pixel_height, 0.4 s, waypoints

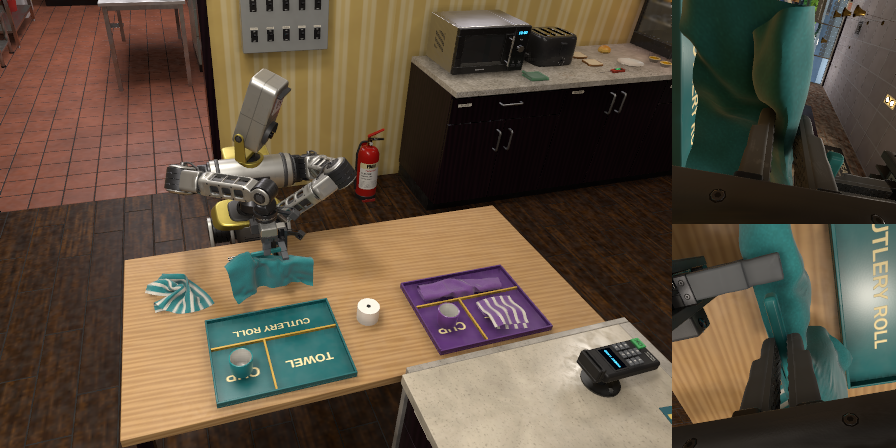R -167 989 1230, -1 100 4, 30 4 -95, 8. L -113 1043 1250, 29 3 -96, 1 -100 -3, 16. Base. Camera 1178, 2 58 81, 100 -4 0

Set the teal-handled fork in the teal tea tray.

R266246197500500500497 L284259135500500499496
